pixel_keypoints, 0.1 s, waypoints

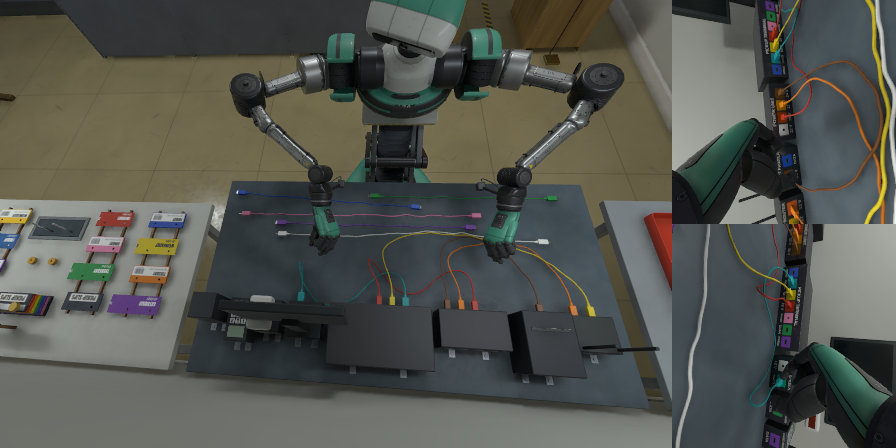R -57 70 903, -48 73 50, 66 67 -34, 14, tips 15 26 125, 15 68 125, 7 43 74, -10 40 66, -21 39 60. L 477 88 846, 52 76 39, 76 -62 19, 14, tips 15 -26 124, 15 -67 126, 6 -43 74, -10 -41 66, -21 -39 59. Base. Camera 939, -8 -41 -91

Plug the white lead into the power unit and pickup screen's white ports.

R493487517471519521475529524t500500500i500500500m500500499r500500500l501500499 L659495511677532515672542515t500499500i500500500m500500500r500500500l500501498 B500501500
